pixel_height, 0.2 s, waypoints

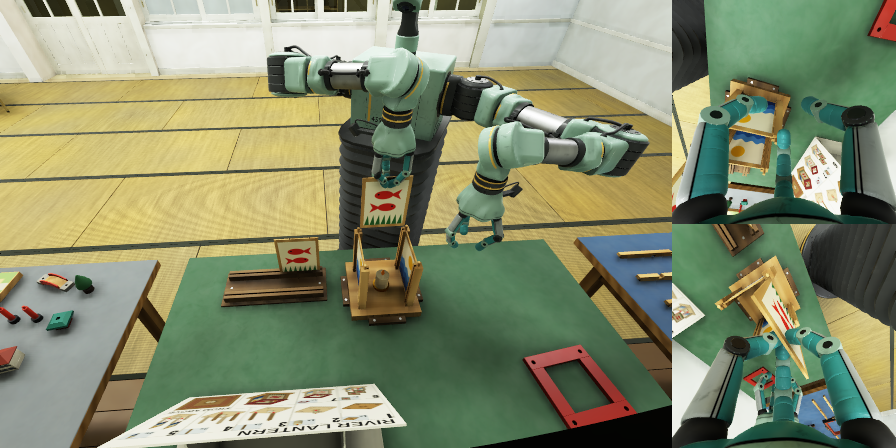R 122 421 611, 0 100 3, 81 -2 58, 0, tips 0 -7 145, 8 5 147, -5 1 145. L 302 514 511, 0 100 0, 78 0 -63, 45, tips 0 31 146, 26 -15 146, -26 -15 147. Base. Camera 763, 0 67 74, 100 0 0

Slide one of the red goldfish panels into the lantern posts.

R387184332500501500519t500518489i473484479m523489481 L465238249500500500499t500499500i500500500m500500500 B500500500
